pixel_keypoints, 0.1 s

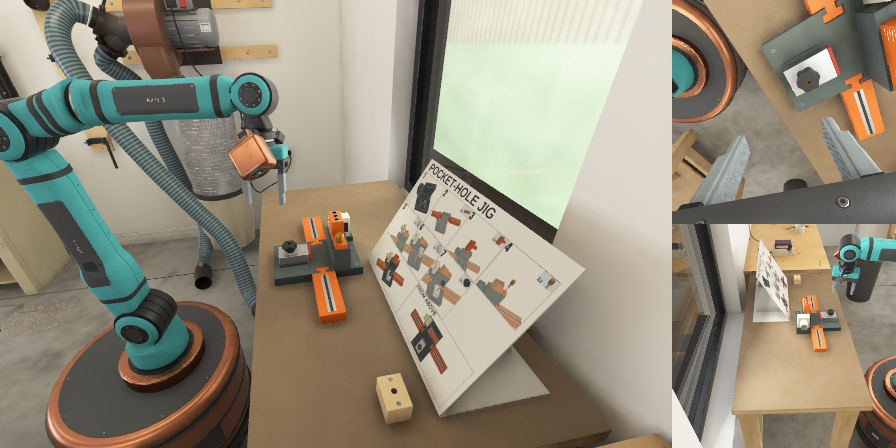R -166 -59 737, 1 94 34, 100 2 -10, 70. Camera 512, -4 -86 -50

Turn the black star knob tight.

done
